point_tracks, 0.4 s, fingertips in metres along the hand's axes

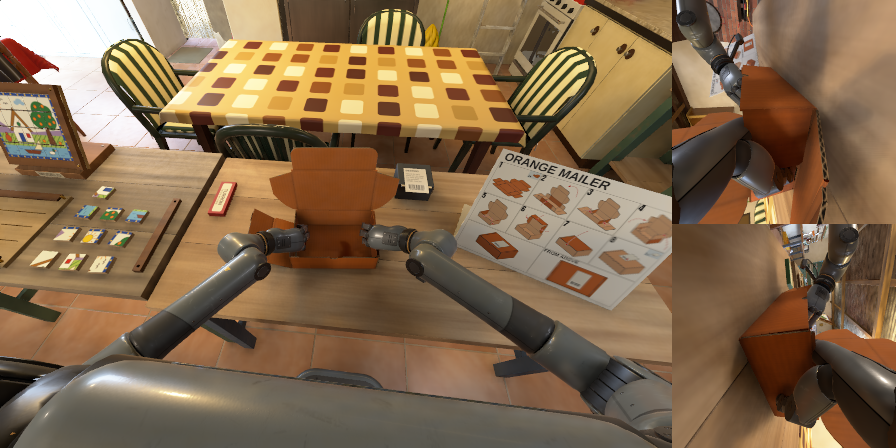R 115 38 761, -8 -12 99, -99 -10 -9, 5, tips 14 38 120, 25 58 123, 6 60 125, -14 62 121. L -122 38 769, 2 -22 98, -100 -1 2, 0, tips 15 -38 123, 24 -51 125, 6 -52 124, -13 -52 121. Base. Head 6 54. Camera 669, 0 -59 -81
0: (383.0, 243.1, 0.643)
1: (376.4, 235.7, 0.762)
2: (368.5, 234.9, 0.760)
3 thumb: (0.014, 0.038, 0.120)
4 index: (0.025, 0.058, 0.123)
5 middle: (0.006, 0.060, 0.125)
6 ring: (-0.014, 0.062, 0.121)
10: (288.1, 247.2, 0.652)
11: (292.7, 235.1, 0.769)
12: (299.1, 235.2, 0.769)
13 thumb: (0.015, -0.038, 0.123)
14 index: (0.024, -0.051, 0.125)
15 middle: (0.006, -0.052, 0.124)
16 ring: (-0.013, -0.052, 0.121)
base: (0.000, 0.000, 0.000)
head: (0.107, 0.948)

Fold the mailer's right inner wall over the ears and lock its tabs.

0: (383.3, 242.1, 0.643)
1: (375.4, 234.8, 0.762)
2: (369.0, 234.2, 0.760)
3 thumb: (0.020, 0.057, 0.113)
4 index: (0.024, 0.049, 0.119)
5 middle: (0.006, 0.049, 0.120)
6 ring: (-0.014, 0.058, 0.120)
10: (287.7, 250.6, 0.663)
11: (292.4, 237.7, 0.780)
12: (298.7, 237.8, 0.780)
13 thumb: (0.021, -0.066, 0.109)
14 index: (0.022, -0.031, 0.115)
15 middle: (0.006, -0.043, 0.120)
16 ring: (-0.013, -0.048, 0.119)
base: (0.000, 0.000, 0.001)
